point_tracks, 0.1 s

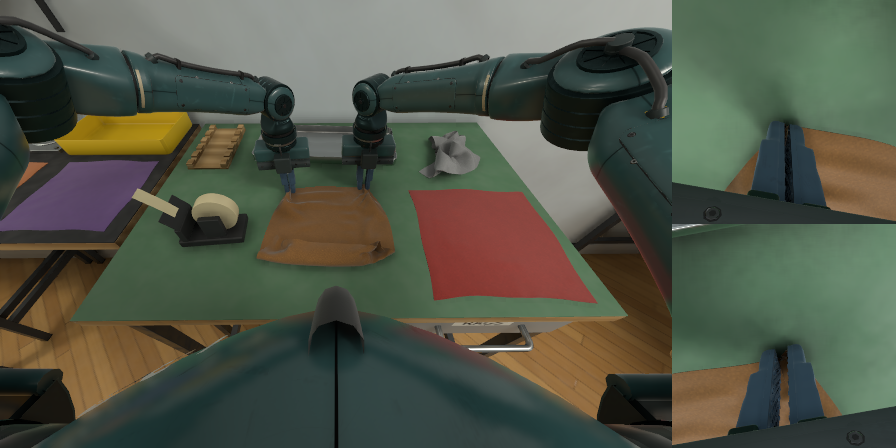R 69 -101 600, 0 65 76, 100 -1 1, 8. L -113 -90 590, 0 64 77, 99 -9 7, 2. Base. Head 0 50. Camera 1227, 0 -64 -76
0: (367.4, 138.7, 0.508)
1: (356.9, 182.7, 0.599)
2: (368.1, 182.6, 0.600)
10: (280.4, 142.6, 0.498)
11: (293.6, 186.1, 0.591)
12: (284.4, 186.8, 0.590)
base: (0.000, 0.000, 0.000)
head: (0.001, 0.872)

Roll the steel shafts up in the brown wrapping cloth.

0: (365.4, 140.4, 0.511)
1: (356.2, 184.2, 0.602)
2: (365.4, 184.1, 0.602)
10: (282.2, 144.2, 0.502)
11: (295.4, 187.3, 0.594)
12: (285.5, 188.1, 0.593)
head: (0.003, 0.872)
